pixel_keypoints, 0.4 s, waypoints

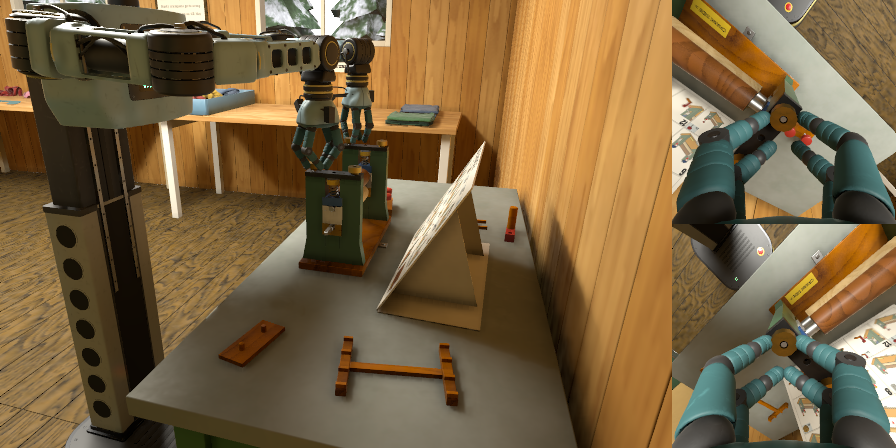R -37 -129 999, -1 93 36, 84 -19 51, 21, tips 19 -18 131, 19 19 131, -19 7 128, -19 -7 128. L 55 -239 1290, 0 93 36, -39 -33 86, 26, tips 19 21 131, 19 -22 131, -19 -16 131, -19 16 131. Base. Camera 481, 1 -93 -36

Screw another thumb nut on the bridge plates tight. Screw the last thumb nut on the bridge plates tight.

R472322499469407514479410484t500518492i500475489m500486492r500513493 L519303486520370479516372495t500483494i500527489m500521490r500478489 B500500500
